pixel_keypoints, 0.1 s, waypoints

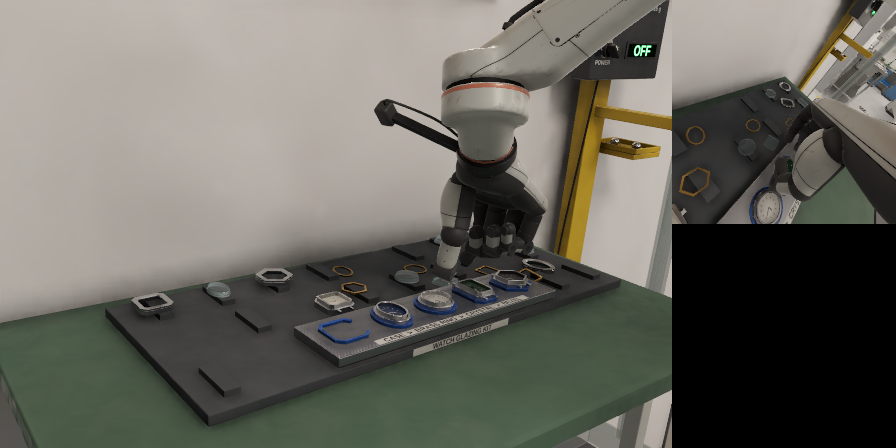R 161 64 916, -17 91 37, 54 -22 81, 18, tips 24 39 155, 24 95 157, 9 61 105, -14 57 94, -30 56 84. Base. Camera 370, 5 -95 -30

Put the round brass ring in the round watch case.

R610425557596557547595544547t500501500m500500500r500501499l500500500 B500500500
